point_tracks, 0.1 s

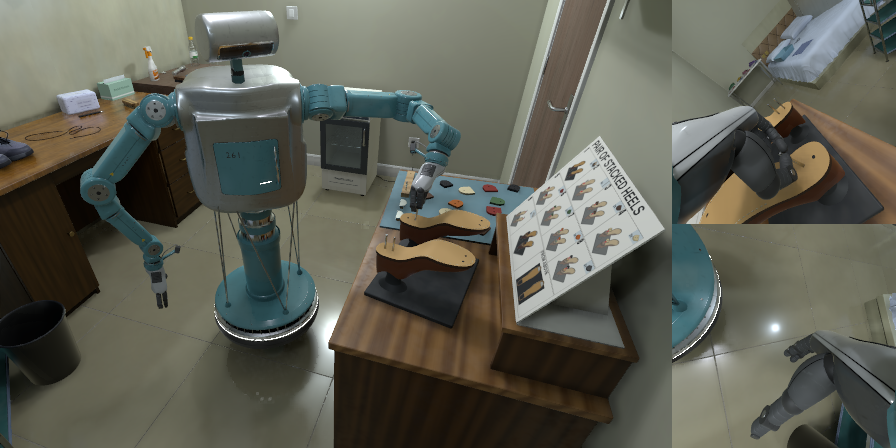R -670 260 1503, -24 46 85, 21 88 -42, 96, tips 15 -12 123, 21 106 124, 4 106 125. L 230 -37 1100, -5 88 47, 48 -39 79, 0, tips 17 -35 105, 19 -55 108, 6 -45 64. Base. Camera 1476, 1 -83 -55
0: (158.3, 279.4, 1.400)
1: (162.5, 275.8, 1.527)
2: (163.2, 304.3, 1.478)
3: (0.015, -0.012, 0.123)
4: (0.021, 0.106, 0.124)
5: (0.004, 0.106, 0.125)
10: (422.6, 170.1, 1.043)
11: (417.0, 208.6, 1.108)
12: (414.7, 211.2, 1.092)
13: (0.017, -0.035, 0.105)
14: (0.019, -0.055, 0.108)
15: (0.006, -0.045, 0.064)
base: (0.000, 0.000, 0.000)

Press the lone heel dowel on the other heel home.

0: (158.2, 279.4, 1.400)
1: (162.4, 275.8, 1.527)
2: (163.2, 304.3, 1.478)
10: (423.9, 163.9, 1.036)
11: (418.7, 202.5, 1.104)
12: (415.8, 205.8, 1.084)
13: (0.017, -0.032, 0.106)
14: (0.018, -0.061, 0.108)
15: (0.006, -0.044, 0.069)
